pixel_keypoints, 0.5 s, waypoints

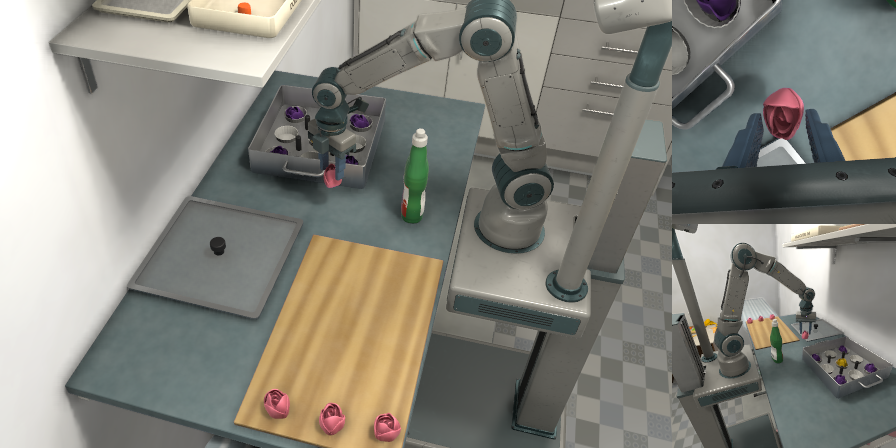R -10 -128 1574, 0 71 70, 70 50 -51, 41. Base. Camera 2118, 0 -71 -70

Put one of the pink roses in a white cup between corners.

R492283589485337583499349587
